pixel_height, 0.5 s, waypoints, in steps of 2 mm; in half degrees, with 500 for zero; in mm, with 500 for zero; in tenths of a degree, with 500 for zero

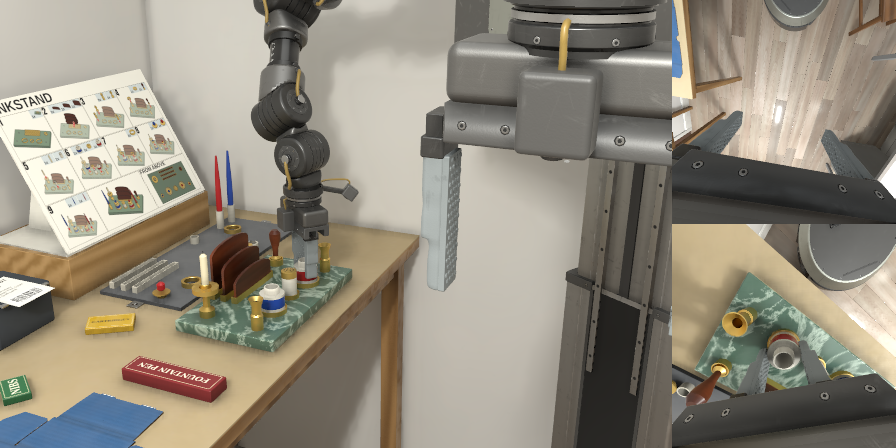R -63 542 1275, 0 100 0, 43 0 -90, 41. L 109 164 359, 0 100 0, 89 1 -45, 110. Base. Camera 1398, 0 34 94, 100 1 0

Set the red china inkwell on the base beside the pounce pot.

R304265428500500500515 L555283617 B500500500
